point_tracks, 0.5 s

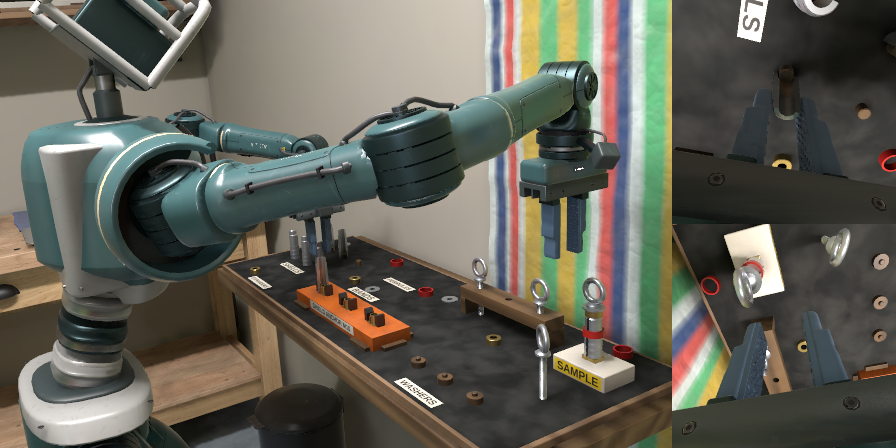R 302 29 901, 7 96 25, -88 18 -44, 30. L -34 50 1450, 9 96 25, 87 -20 45, 21. Base. Camera 484, -8 -96 -25
0: (563.4, 155.4, 0.871)
1: (576.1, 241.2, 0.912)
2: (548.6, 248.6, 0.890)
10: (313.8, 191.6, 1.419)
11: (327.6, 244.3, 1.459)
12: (310.7, 248.4, 1.441)
base: (0.000, 0.000, 0.000)

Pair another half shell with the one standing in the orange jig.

10: (313.4, 181.0, 1.404)
11: (326.5, 234.8, 1.443)
12: (310.8, 238.4, 1.426)
